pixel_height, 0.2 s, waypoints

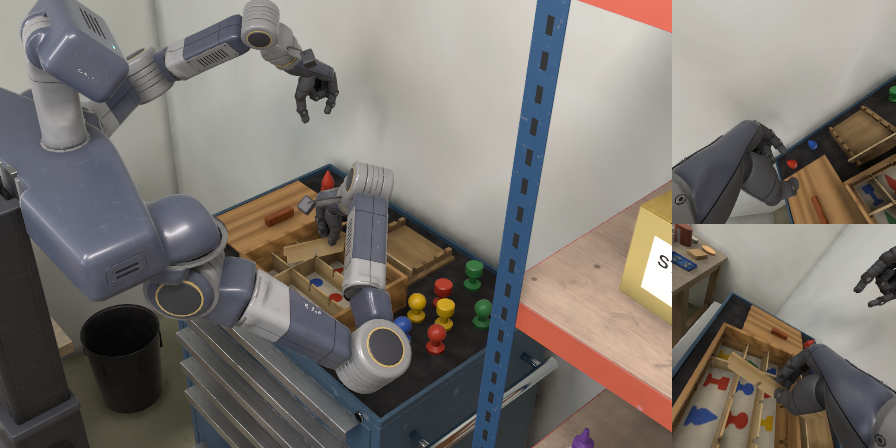R -9 957 1285, -3 100 8, -39 -9 92, 0, tips 15 40 124, 23 54 125, 6 54 125, -10 42 56, -22 41 51. L -36 792 1477, 0 100 0, -76 0 -65, 24, tips 15 -20 124, 15 -74 125, 6 -43 74, -10 -40 66, -22 -39 60. Base. Camera 1090, 0 58 81, 100 0 0

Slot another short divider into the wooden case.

R324242126500481500500t501512496i499494498m500494497r500500500l501499501 L316111297500500500501t500500501i500500500m500500499r500500500l500500500 B500500500
